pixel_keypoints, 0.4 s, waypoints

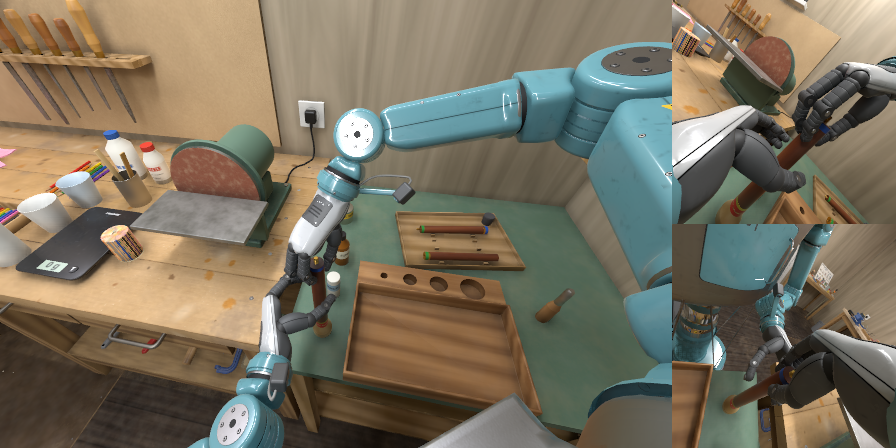R -30 78 450, 0 72 69, -73 48 -49, 18, tips 16 30 124, 21 63 125, 4 63 125. L -35 115 483, 73 -40 56, 68 51 -53, 51, tips 15 -14 124, 21 -80 126, 4 -79 125. Base. Head -22 44. Camera 600, 0 -72 -69

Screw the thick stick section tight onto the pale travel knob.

R477489502487563493476573510t501518495i499490496m500493498 L421652501492610501469575495t500499500i500499500m500501500 B500500500
